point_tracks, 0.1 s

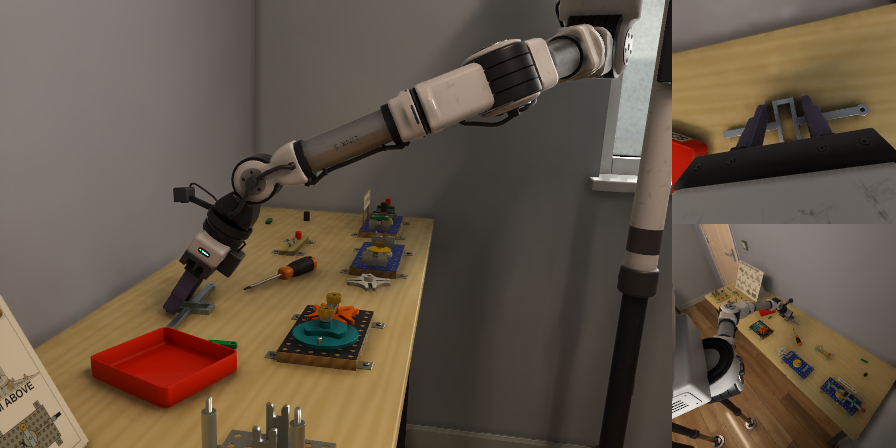R -235 111 947, -56 79 24, 12 -21 97, 48. Base. Camera 350, 3 -97 -23
0: (220.2, 234.3, 0.918)
1: (170.6, 304.5, 0.915)
2: (186.7, 289.8, 0.980)
base: (0.000, 0.000, 0.000)

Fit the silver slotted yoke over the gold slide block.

0: (220.2, 236.2, 0.919)
1: (170.6, 306.3, 0.915)
2: (186.7, 291.5, 0.981)
